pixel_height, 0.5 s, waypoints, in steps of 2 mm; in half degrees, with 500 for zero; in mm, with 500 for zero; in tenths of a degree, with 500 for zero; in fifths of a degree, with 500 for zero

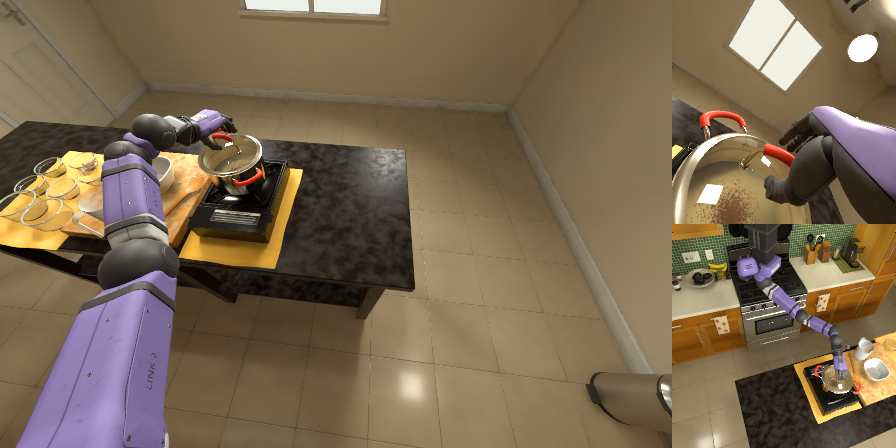R -361 456 608, 9 93 37, 27 -38 89, 46, tips 15 16 122, 21 78 123, 3 77 122, -13 79 119, -28 75 107. Base. Head 55 58. Camera 1678, 0 85 53, 100 0 0

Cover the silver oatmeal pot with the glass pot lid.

R212127632500500500501t500500501i500501500m501501500r500500500l500505500 E500500
